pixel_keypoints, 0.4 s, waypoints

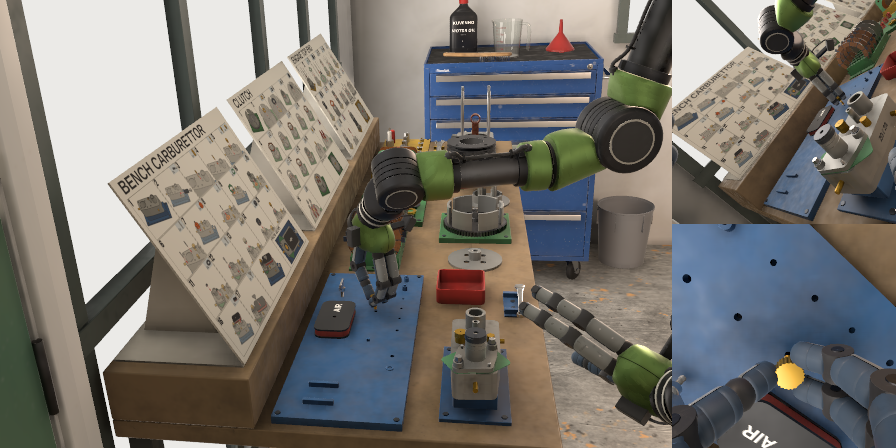R 65 119 1245, 5 93 38, 57 28 -77, 7, tips 0 -12 145, 12 13 146, -12 12 146. L 261 127 842, -57 -33 75, 55 53 64, 126, tips 0 75 145, 12 -74 147, -12 -74 147. Base. Camera 608, -6 -93 -37

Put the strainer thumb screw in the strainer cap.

R571484375569592377579597381t500508497i500494498m500493497 L815738500744700500700618500 B500500500
